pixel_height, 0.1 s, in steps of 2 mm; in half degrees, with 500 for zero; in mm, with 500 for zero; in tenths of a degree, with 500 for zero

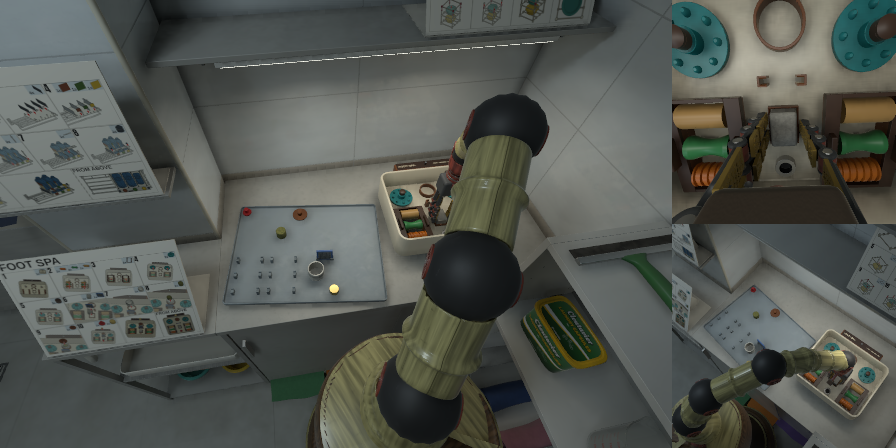R 362 856 673, 0 100 0, 99 0 15, 44. Base. Camera 1738, 0 81 59, 100 0 0

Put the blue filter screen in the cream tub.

R440211445500500500500
